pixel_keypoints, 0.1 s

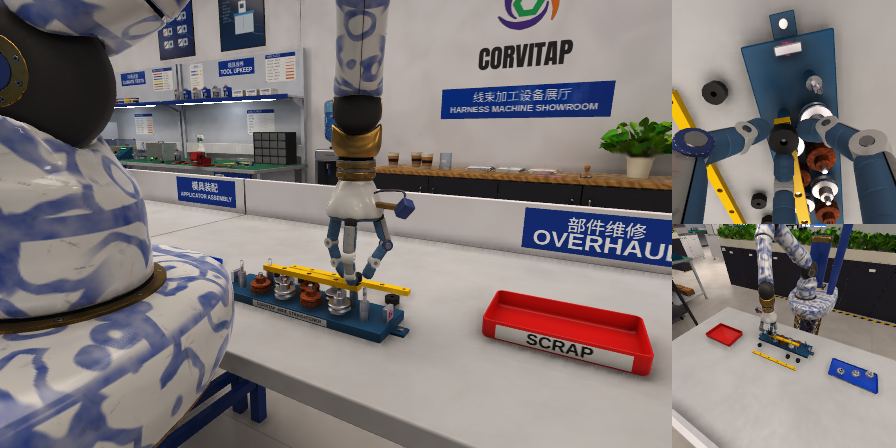R 29 77 637, 0 98 22, -95 6 -29, 26, tips 0 -22 146, 18 11 146, -18 10 146. Base. Camera 1111, 0 -98 -22

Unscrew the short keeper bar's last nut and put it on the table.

R518459500533571481502568519t500500500i500500500m500500500 B500500500
